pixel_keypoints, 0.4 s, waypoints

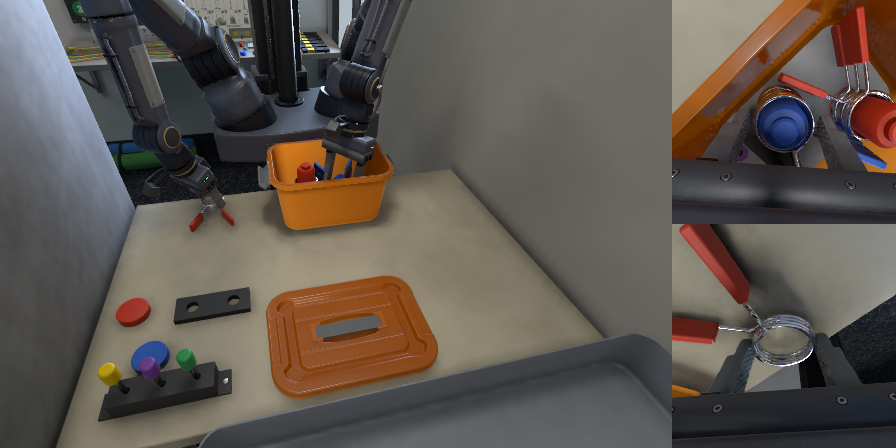R -319 -65 901, 18 50 84, -86 -34 39, 59. L 12 -98 832, -17 83 52, -81 -42 41, 65. Base. Camera 557, 1 -77 -64

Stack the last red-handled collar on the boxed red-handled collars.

R354351417392413427371400427 L526308440500381447531400445
